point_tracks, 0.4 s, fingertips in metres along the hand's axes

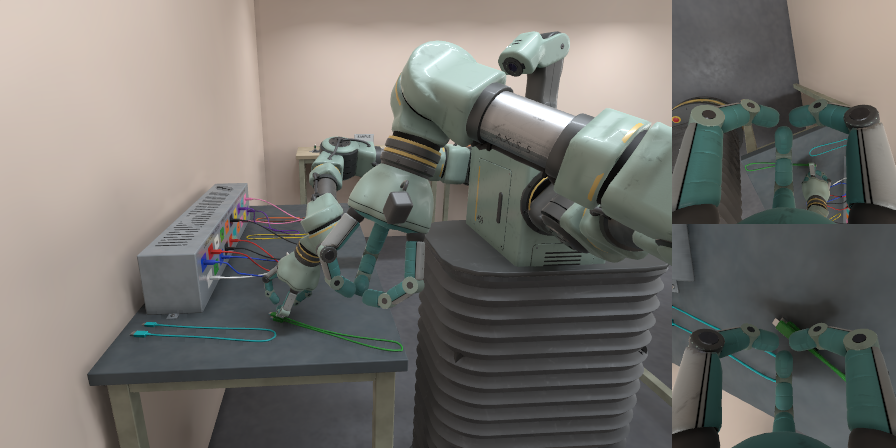R -125 184 928, -44 77 46, 79 58 -20, 12, tips 0 -14 132, 13 7 133, -12 7 132. L 24 82 466, -34 93 14, -86 -24 -45, 12, tips 0 14 132, 12 -7 132, -12 -7 133. Base. Camera 487, -2 -95 -30
0: (300.2, 266.7, 0.873)
1: (273.0, 301.2, 0.932)
2: (284.2, 310.1, 0.925)
3 thumb: (0.000, -0.014, 0.132)
4 index: (0.013, 0.007, 0.133)
5 middle: (-0.012, 0.007, 0.132)
10: (394.4, 195.5, 0.449)
11: (343.8, 294.3, 0.459)
12: (368.1, 298.9, 0.473)
13 thumb: (0.000, 0.014, 0.132)
14 index: (0.012, -0.007, 0.132)
15 middle: (-0.012, -0.007, 0.133)
base: (0.000, 0.000, 0.000)

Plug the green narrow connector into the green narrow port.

0: (300.0, 274.3, 0.881)
1: (273.0, 308.5, 0.939)
2: (284.4, 317.4, 0.932)
3 thumb: (0.000, -0.014, 0.133)
4 index: (0.012, 0.007, 0.133)
5 middle: (-0.013, 0.007, 0.133)
10: (394.5, 195.8, 0.448)
11: (343.8, 294.7, 0.458)
12: (368.3, 299.4, 0.473)
13 thumb: (0.000, 0.014, 0.133)
14 index: (0.012, -0.007, 0.133)
